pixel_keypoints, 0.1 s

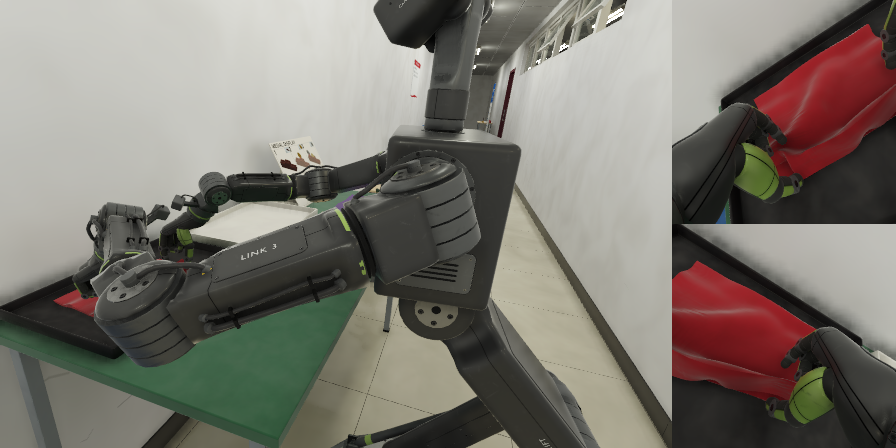R -406 97 909, -6 98 17, -94 -12 31, 26, tips 15 18 124, 15 76 125, 6 43 74, -10 41 63, -22 39 60. L -448 155 740, 5 89 45, 94 11 -31, 27, tips 15 -18 124, 15 -76 125, 7 -44 73, -10 -41 64, -22 -39 60. Base. Camera 1235, 6 -94 -33

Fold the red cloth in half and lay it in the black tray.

R340475491347546493335543490t500500500i500500500m500500500r500500501l500500500 L264521490292600491277595489t500500500i500500500m500500502r500500501l500500500 B500500500
